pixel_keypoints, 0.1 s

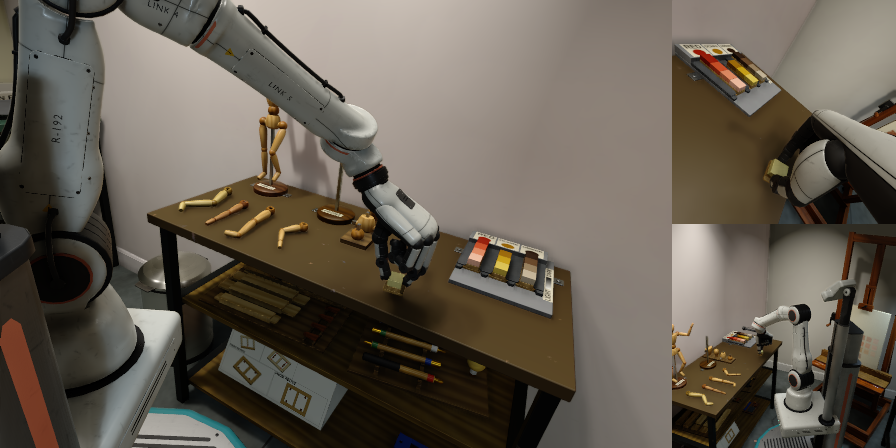R 123 100 753, -11 89 44, 92 26 -29, 10, tips 21 43 176, 23 85 178, 9 62 98, -14 57 87, -30 57 78. Base. Camera 450, 11 -90 -43

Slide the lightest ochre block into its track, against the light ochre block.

R591475497573556496582559499t502522494i503477492m500500496r500501496l500501497
